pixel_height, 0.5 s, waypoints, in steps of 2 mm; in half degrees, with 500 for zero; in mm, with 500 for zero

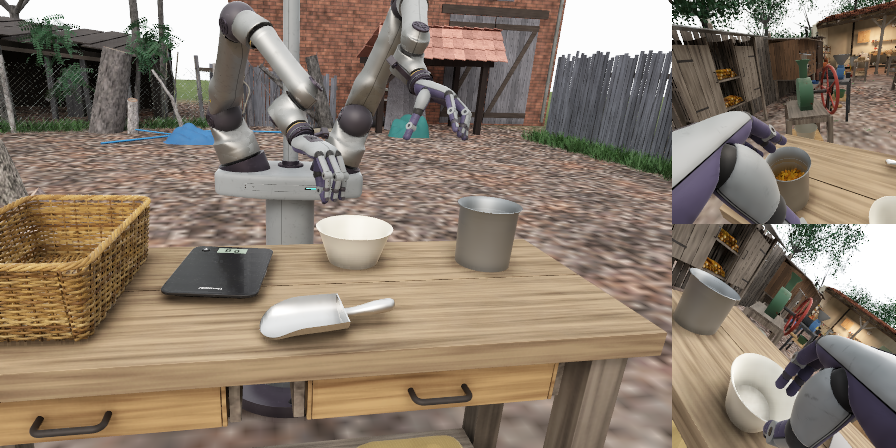R -1 267 996, 19 94 -29, 51 -35 -79, 40, tips 17 23 137, 25 80 138, 6 80 138, -14 81 134. L 225 129 1072, -18 83 -52, -78 20 59, 106, tips 17 12 136, 28 -115 137, 6 -116 138, -18 -116 134. Camera 1139, 1 32 95, 100 -4 0

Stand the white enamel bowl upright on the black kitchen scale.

R332204425500500500485t500512498i500491499m500496499r500496500 L431131505
